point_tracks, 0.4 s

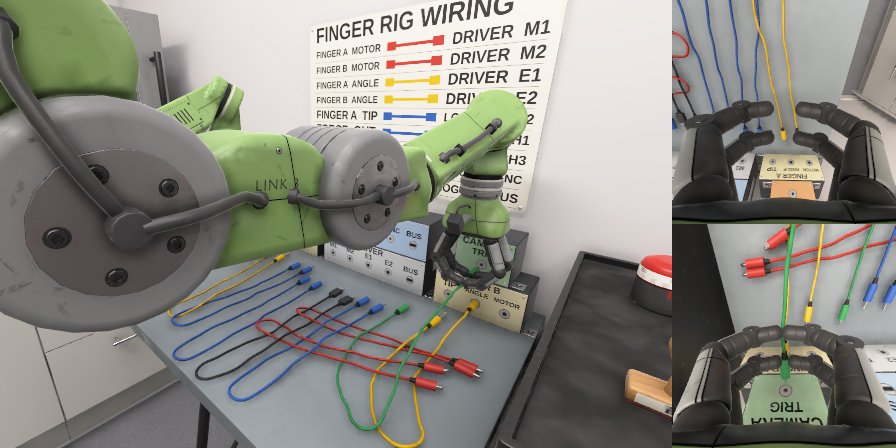R 216 98 557, -1 95 31, -75 -21 62, 0, tips 18 -8 132, 18 5 131, -18 12 130, -18 -10 130. L -225 0 734, -1 95 32, -76 -21 61, 20, tips 18 18 131, 18 -18 131, -18 -18 131, -18 18 131. Base. Camera 370, 1 -95 -32
0: (475.7, 212.9, 0.520)
1: (471.5, 284.3, 0.551)
2: (459.5, 280.4, 0.564)
3: (0.018, -0.008, 0.132)
4: (0.018, 0.005, 0.131)
5: (-0.018, 0.012, 0.130)
6: (-0.018, -0.010, 0.130)
10: (226.9, 168.0, 0.695)
11: (226.9, 221.0, 0.746)
12: (237.5, 225.0, 0.721)
13: (0.018, 0.018, 0.131)
14: (0.018, -0.018, 0.131)
15: (-0.018, -0.018, 0.131)
16: (-0.018, 0.018, 0.131)
base: (0.000, 0.000, 0.000)

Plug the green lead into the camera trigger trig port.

0: (479.2, 210.3, 0.524)
1: (474.6, 280.9, 0.557)
2: (462.4, 277.0, 0.569)
3: (0.018, 0.002, 0.124)
4: (0.018, -0.010, 0.121)
5: (-0.018, -0.001, 0.123)
6: (-0.018, 0.003, 0.123)
10: (227.0, 168.1, 0.695)
11: (227.0, 221.1, 0.746)
12: (237.7, 225.0, 0.721)
